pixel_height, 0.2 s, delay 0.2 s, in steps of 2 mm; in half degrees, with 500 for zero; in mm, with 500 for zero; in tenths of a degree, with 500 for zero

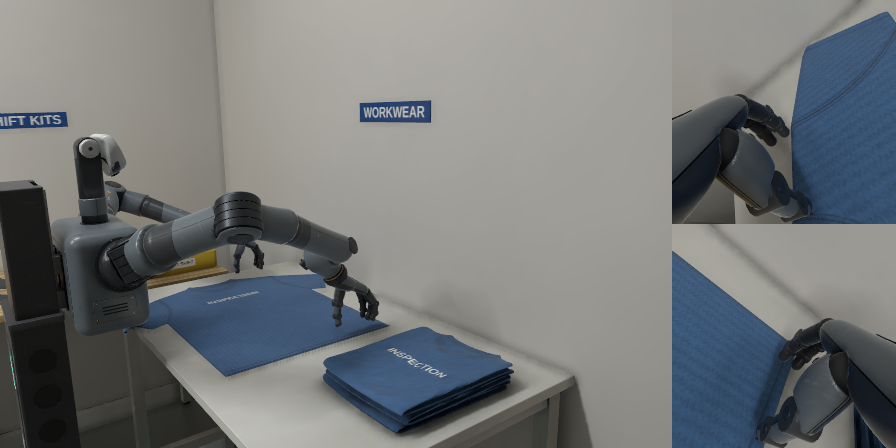R 29 557 1422, 1 100 -1, 82 0 57, 73, tips 17 2 124, 28 91 125, 6 92 125, -17 91 121. L -332 556 1940, 0 100 -1, -81 0 -58, 72, tips 17 -3 124, 28 -91 125, 6 -91 125, -17 -91 121. Base. Camera 1405, -1 20 98, 100 3 0

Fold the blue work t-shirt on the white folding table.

R352324413501500500499t500499500i500500499m500501500r500500500 L249272413500500500501t500500500i500500500m500500500r500500500
